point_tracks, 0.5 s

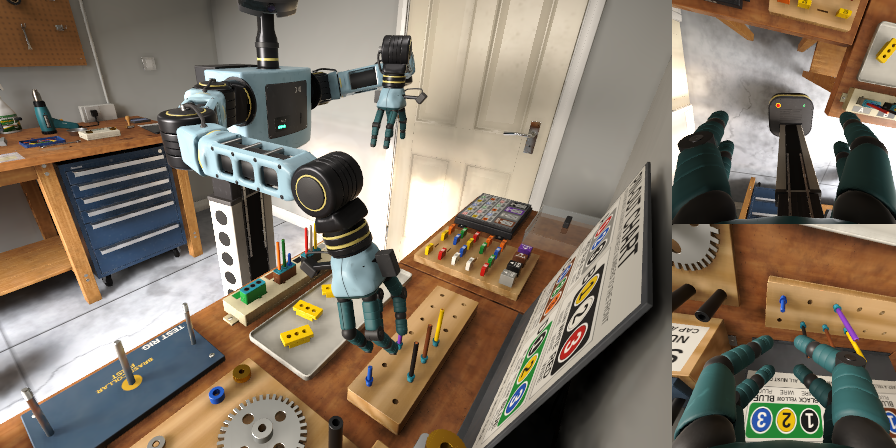R 65 151 469, 34 91 25, 48 -39 78, 21, tips 19 -18 131, 19 18 131, -19 19 131, -19 -18 131. L 148 -240 960, -2 89 46, -48 39 -78, 112, tips 19 66 131, 19 -66 131, -19 -66 131, -19 66 131. Base. Camera 482, 2 -89 -46
0: (354.0, 256.1, 0.440)
1: (377.0, 343.4, 0.453)
2: (388.0, 324.2, 0.485)
3: (0.019, -0.018, 0.131)
4: (0.019, 0.018, 0.131)
5: (-0.019, 0.019, 0.131)
6: (-0.019, -0.018, 0.131)
10: (391.8, 91.7, 0.905)
11: (378.9, 142.2, 0.908)
12: (395.9, 132.9, 1.011)
13: (0.019, 0.066, 0.131)
14: (0.019, -0.066, 0.131)
15: (-0.019, -0.066, 0.131)
16: (-0.019, 0.066, 0.131)
base: (0.000, 0.000, 0.000)

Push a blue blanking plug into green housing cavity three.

0: (351.4, 289.3, 0.463)
1: (373.6, 371.0, 0.477)
2: (384.0, 351.1, 0.509)
3: (0.019, -0.019, 0.131)
5: (-0.019, 0.018, 0.131)
10: (391.9, 91.8, 0.904)
11: (378.9, 142.3, 0.908)
12: (395.9, 133.0, 1.011)
